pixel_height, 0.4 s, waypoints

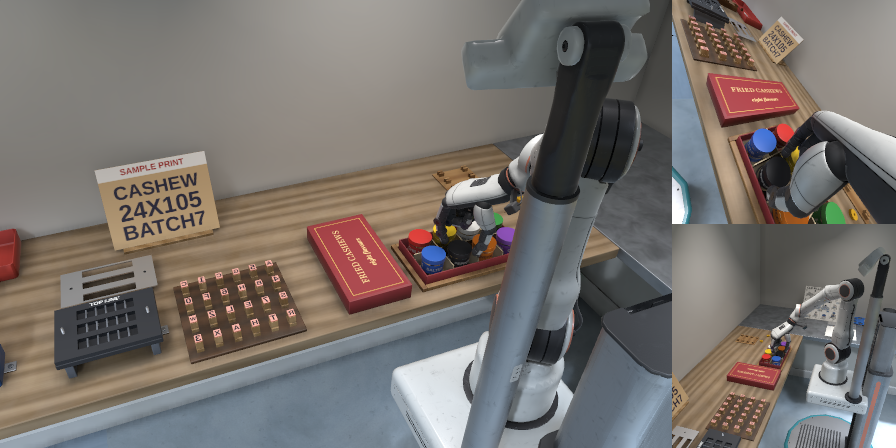R 293 838 1023, 1 100 0, -83 0 56, 36, tips 21 27 177, 21 106 178, 9 62 97, -14 58 86, -30 57 78. Camera 914, 0 61 79, 100 -1 0

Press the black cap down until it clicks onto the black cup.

R462231109500500500502t500499500i500501500m500500508r500500504l500499503
